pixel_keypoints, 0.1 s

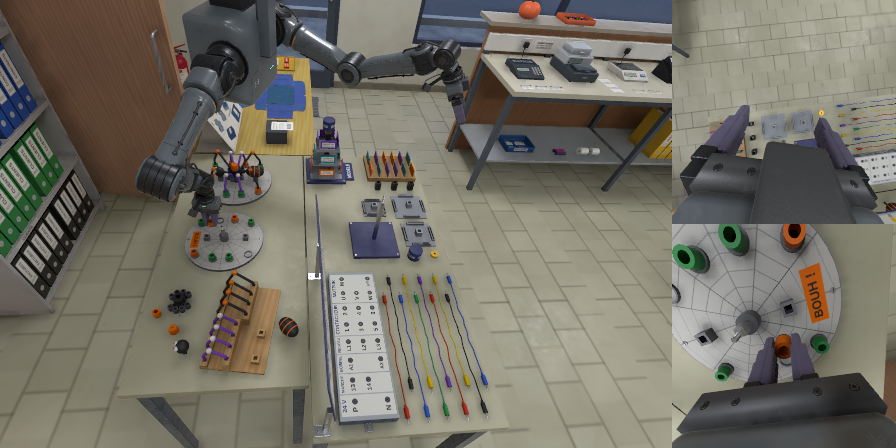R -487 -9 1404, -9 68 73, -99 -11 -1, 22. L 437 -395 1259, 42 66 62, -21 74 -64, 94. Base. Camera 1133, 8 -68 -73

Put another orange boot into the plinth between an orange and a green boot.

R375454529383487527377486527 L615285500 B500500500
